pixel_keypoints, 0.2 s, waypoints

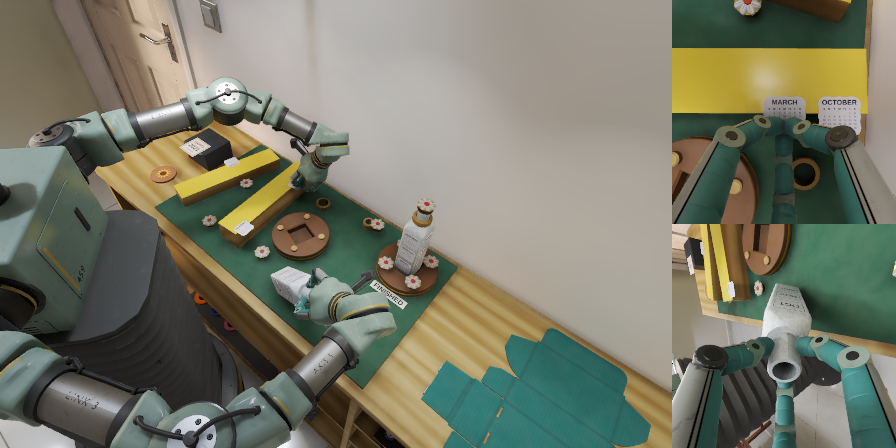R -51 150 803, -42 1 91, 6 100 1, 23, tips 0 -19 146, 17 11 146, -17 11 146. L -109 -126 1177, -44 34 83, 16 -88 45, 2, tips 0 9 146, 8 -4 146, -8 -5 147. Base. Camera 898, 4 -66 -75

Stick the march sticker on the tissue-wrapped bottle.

R498619500474594500476614500t501513494i483491491m519490489 L478409500464434498463438501t500497499i496501498m505503497 B500500500
